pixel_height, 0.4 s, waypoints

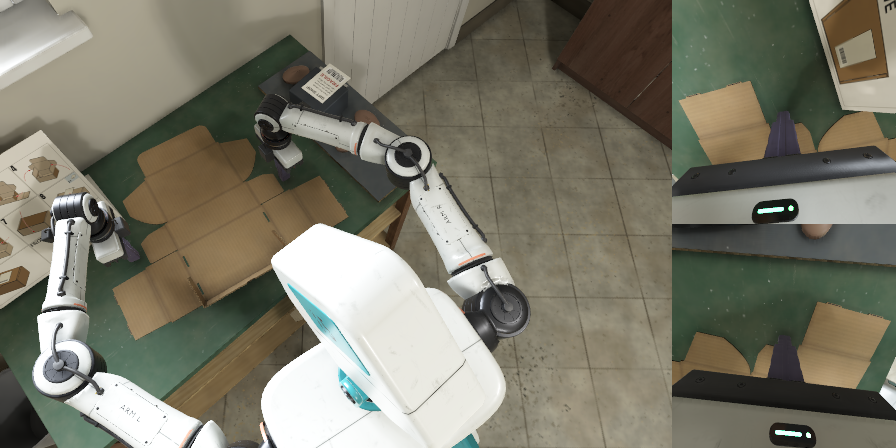R -128 1026 576, -1 100 0, 61 0 -79, 0. L -482 1026 353, 0 100 0, -44 0 90, 0. Base. Camera 1052, 1 92 39, 100 -1 0

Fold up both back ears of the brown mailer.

R281177010500501500501 L137255011501500501500
